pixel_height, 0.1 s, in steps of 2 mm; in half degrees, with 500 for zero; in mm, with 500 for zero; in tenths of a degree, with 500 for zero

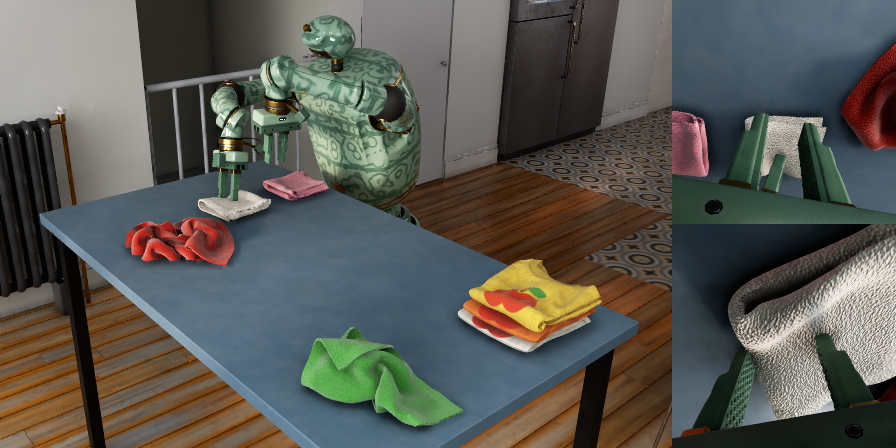R -289 727 1871, -7 95 -30, 63 -20 -75, 50. L -147 569 1726, -9 99 7, -83 -4 -56, 25. Base. Camera 1553, 0 40 92, 100 0 0

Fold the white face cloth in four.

R228195413500500500510 L274156492 B500500500
